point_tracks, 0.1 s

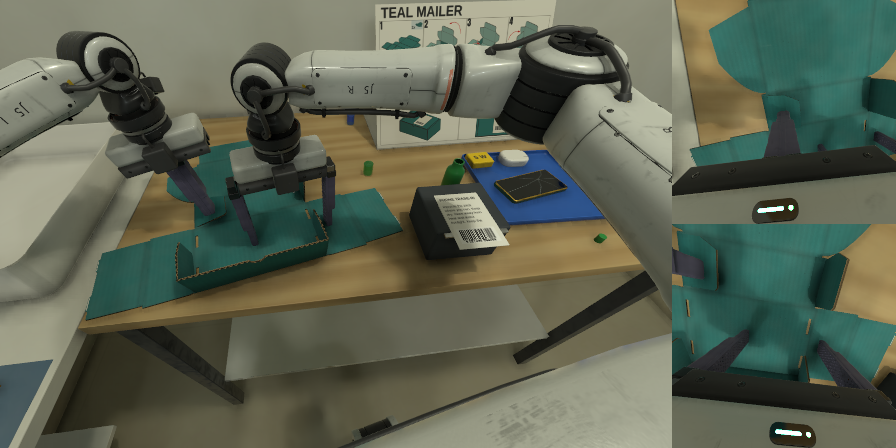R -82 5 511, 0 65 76, 94 -25 22, 128. L -247 -33 531, 13 61 78, 93 -34 11, 0. Base. Head -17 49. Camera 402, 0 -66 -75
0: (281.3, 174.7, 0.421)
1: (250.1, 236.5, 0.495)
2: (328.7, 216.0, 0.528)
10: (168.7, 155.3, 0.438)
11: (211.3, 204.0, 0.533)
12: (201.0, 207.5, 0.530)
base: (0.000, 0.000, 0.000)
head: (-0.299, 0.851)

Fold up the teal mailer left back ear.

0: (283.2, 181.7, 0.430)
1: (252.2, 242.4, 0.502)
2: (329.4, 221.3, 0.536)
10: (169.4, 156.9, 0.442)
11: (211.8, 204.9, 0.536)
12: (201.4, 208.5, 0.534)
